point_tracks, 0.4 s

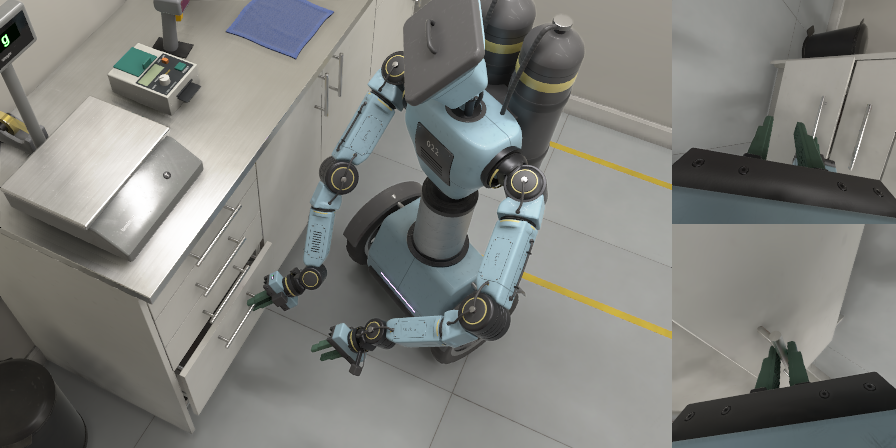R -242 236 2134, -86 43 30, 52 68 51, 12. L -43 350 1982, -76 33 56, -61 -67 -43, 30. Camera 2090, 3 -57 -82
0: (286.6, 286.9, 2.098)
1: (249.3, 299.9, 2.125)
2: (255.5, 306.7, 2.142)
10: (353.4, 341.0, 1.914)
11: (313.5, 345.9, 1.971)
12: (324.8, 356.8, 1.993)

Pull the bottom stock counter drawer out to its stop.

0: (311.8, 295.6, 2.072)
1: (278.4, 314.1, 2.111)
2: (283.0, 318.3, 2.119)
10: (353.5, 341.0, 1.915)
11: (313.6, 346.0, 1.971)
12: (324.9, 356.8, 1.993)
